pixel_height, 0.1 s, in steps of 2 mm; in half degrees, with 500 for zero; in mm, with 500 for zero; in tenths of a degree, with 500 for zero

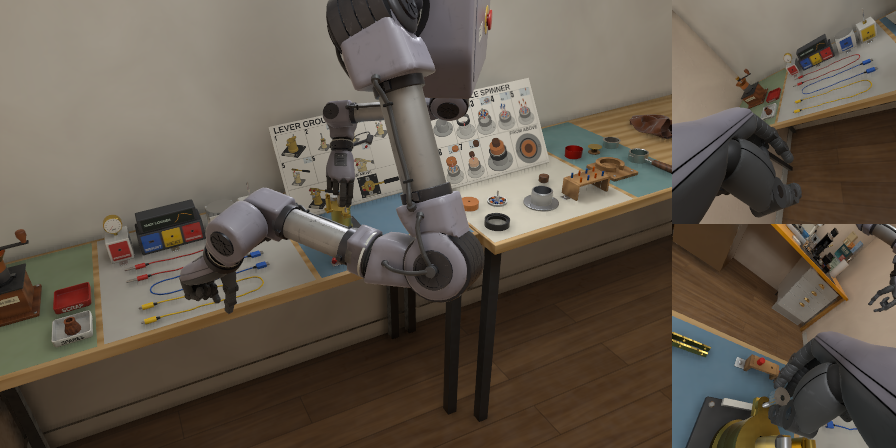R -33 759 1400, -12 99 0, 2 0 -100, 17, tips 14 30 124, 22 61 125, 5 62 125, -12 43 56, -28 39 51. L -263 639 819, 0 100 0, 79 0 -62, 14, tips 15 -26 124, 22 -66 126, 5 -44 74, -11 -40 66, -27 -38 59. Base. Camera 1669, -4 51 86, 100 8 0

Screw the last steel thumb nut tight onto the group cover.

R345201452500500500485t502517495i499491497m500493497r500499501l500500500 L219302515500500500501t500500500i500500500m500500499r500500499l500501500 B500500500
